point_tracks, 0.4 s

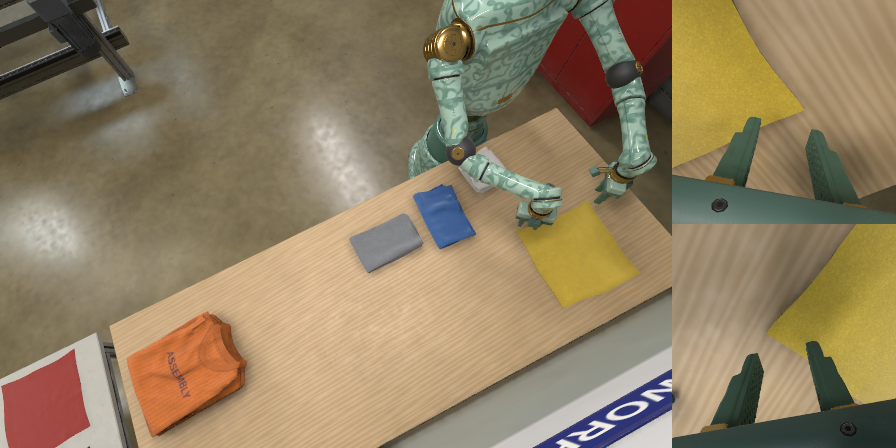R 671 2 1333, 19 39 90, 93 22 -28, 39. L 930 -103 1348, 6 44 89, 37 -84 39, 41. Base. Camera 2189, -9 -36 -93
0: (537.2, 209.1, 1.224)
1: (518.1, 221.7, 1.341)
2: (536.3, 225.4, 1.324)
10: (618.8, 174.9, 1.240)
11: (599.0, 186.8, 1.360)
12: (597.4, 200.9, 1.336)
base: (0.000, 0.000, 0.000)

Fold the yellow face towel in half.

0: (533.2, 215.0, 1.266)
1: (513.9, 225.9, 1.383)
2: (531.0, 231.2, 1.367)
10: (610.1, 182.0, 1.283)
11: (592.0, 192.1, 1.402)
12: (589.9, 206.0, 1.380)
